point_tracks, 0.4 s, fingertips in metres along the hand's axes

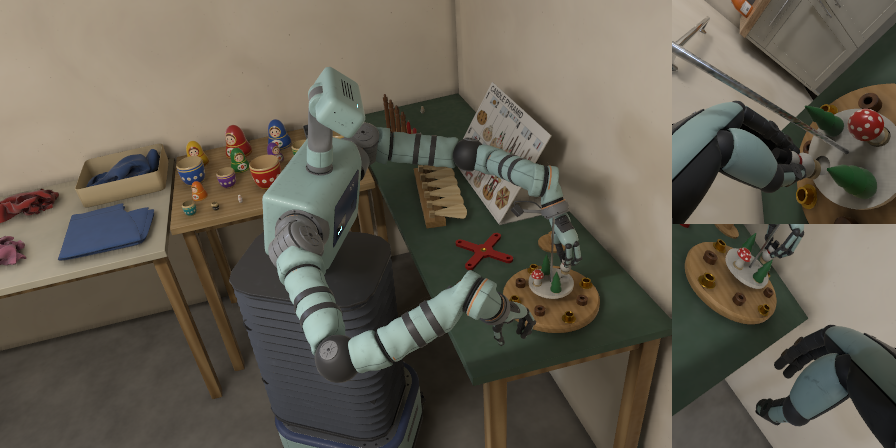R 365 233 1246, 15 81 57, 90 -35 25, 35, tips 12 15 104, 18 63 106, 4 63 105. L 556 89 1442, 24 81 53, -31 -46 84, 7, tips 13 -27 104, 18 -47 106, 3 -46 105. Base. Camera 1897, -16 -81 -57
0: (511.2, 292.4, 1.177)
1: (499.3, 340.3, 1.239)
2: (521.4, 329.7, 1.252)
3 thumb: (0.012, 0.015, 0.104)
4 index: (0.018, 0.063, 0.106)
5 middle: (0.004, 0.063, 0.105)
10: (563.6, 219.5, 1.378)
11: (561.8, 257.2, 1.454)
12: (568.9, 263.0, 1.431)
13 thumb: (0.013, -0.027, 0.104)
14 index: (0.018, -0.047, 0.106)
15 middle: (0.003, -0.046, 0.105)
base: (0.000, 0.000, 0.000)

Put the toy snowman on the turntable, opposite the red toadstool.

0: (511.1, 292.3, 1.177)
1: (499.3, 340.2, 1.239)
2: (521.2, 329.6, 1.253)
3 thumb: (0.013, 0.015, 0.104)
10: (563.5, 224.0, 1.379)
11: (563.1, 262.3, 1.451)
12: (568.4, 266.5, 1.434)
13 thumb: (0.015, -0.038, 0.101)
14 index: (0.017, -0.038, 0.103)
15 middle: (0.003, -0.045, 0.104)
